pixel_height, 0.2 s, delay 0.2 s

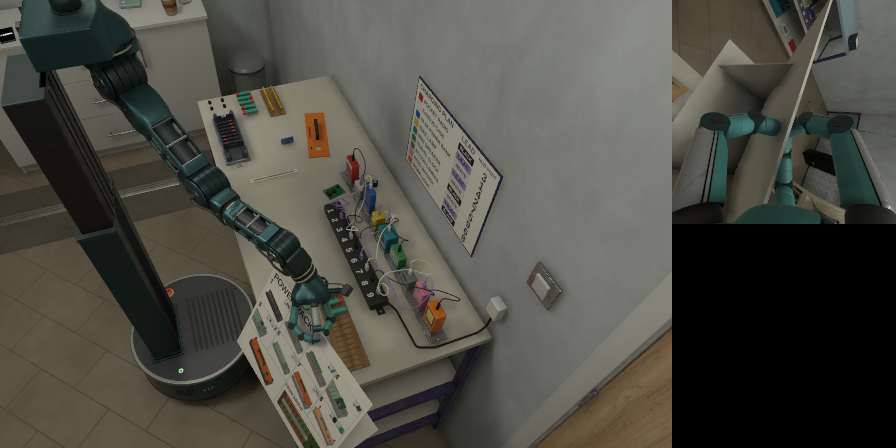R -40 1057 515, 8 61 -79, -73 -50 -46, 0, tips 0 -12 135, 5 3 137, -6 3 136. Base. Camera 1298, 1 77 64, 100 -1 0

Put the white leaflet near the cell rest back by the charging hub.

R304345249507500491506t500512491i480488479m520488480
